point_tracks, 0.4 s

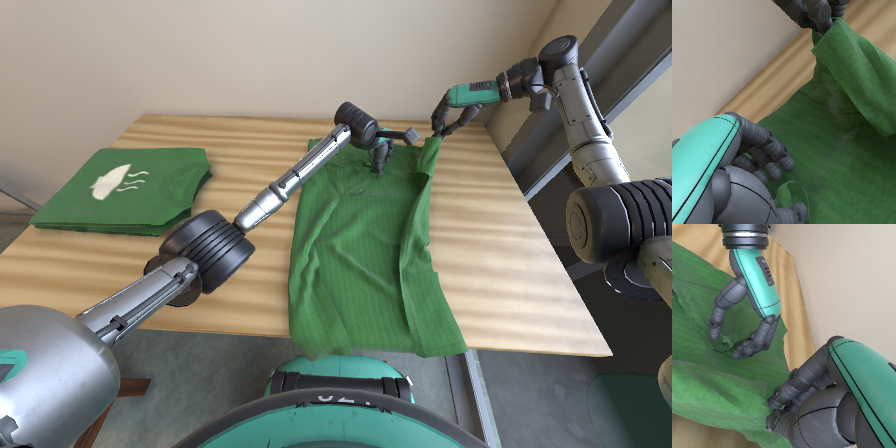R 262 -232 567, -20 44 87, -92 -38 -1, 0, tips 15 38 125, 22 51 126, 4 49 126, -12 47 122, -28 49 110. L 128 -166 620, 17 52 84, -44 80 -41, 30, tips 15 -24 125, 21 -69 126, 4 -69 125, -12 -69 122, -28 -71 109. Base. Head 3 46. Camera 1249, -1 -57 -82
0: (473.6, 84.8, 0.462)
1: (442.3, 133.0, 0.567)
2: (435.0, 129.9, 0.567)
3: (0.015, 0.038, 0.125)
4: (0.022, 0.051, 0.126)
5: (0.004, 0.049, 0.126)
6: (-0.012, 0.047, 0.122)
7: (-0.028, 0.049, 0.110)
10: (381.5, 124.3, 0.519)
11: (378.0, 169.2, 0.609)
12: (384.3, 156.8, 0.630)
13: (0.015, -0.024, 0.125)
14: (0.021, -0.069, 0.126)
15: (0.004, -0.069, 0.125)
16: (-0.012, -0.069, 0.122)
17: (-0.028, -0.071, 0.109)
base: (0.000, 0.000, 0.000)
head: (0.051, 0.798)

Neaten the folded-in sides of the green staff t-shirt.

0: (473.5, 84.8, 0.462)
1: (442.2, 133.0, 0.567)
2: (435.0, 129.9, 0.567)
3: (0.021, 0.083, 0.099)
4: (0.018, 0.024, 0.112)
5: (0.005, 0.036, 0.118)
7: (-0.028, 0.050, 0.109)
10: (383.8, 119.9, 0.511)
11: (378.9, 166.2, 0.601)
12: (385.3, 153.9, 0.623)
13: (0.015, -0.024, 0.124)
14: (0.021, -0.069, 0.125)
